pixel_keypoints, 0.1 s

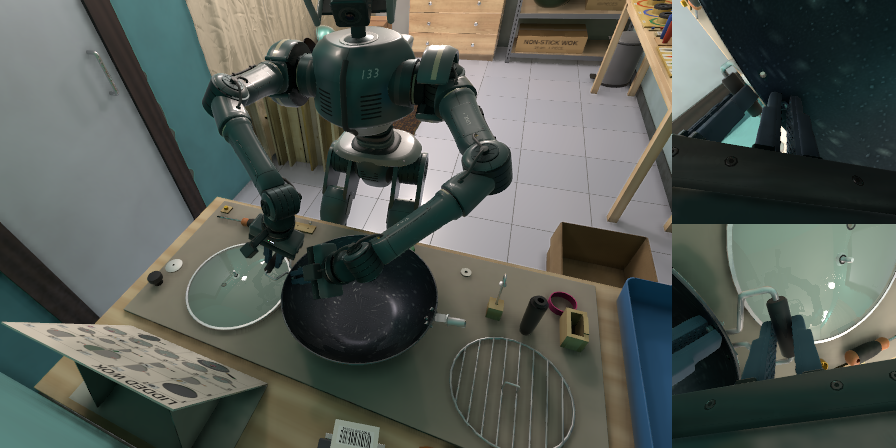R -148 86 853, -20 61 77, -90 -42 10, 17. L -89 122 830, -68 24 70, 15 97 -18, 7. Base. Camera 748, -10 -71 -69

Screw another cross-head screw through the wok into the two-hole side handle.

R441507499441555500433549498 L495563506461585501461573505 B500500500
